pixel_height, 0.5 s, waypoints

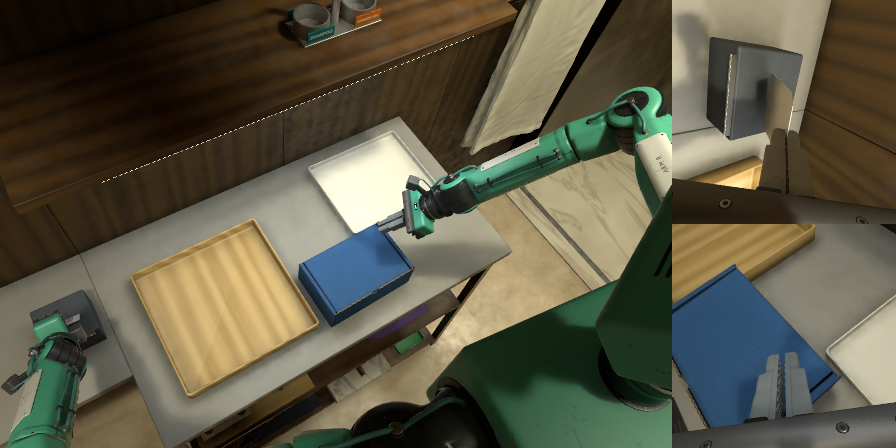R 214 1129 678, -70 71 -2, -4 -1 100, 4. L -466 1114 397, -36 72 59, -39 -69 61, 0. Base. Camera 1286, 7 85 51, 100 -9 0

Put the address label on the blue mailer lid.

R384226157500500500503 L108311195504500503500 B500500500
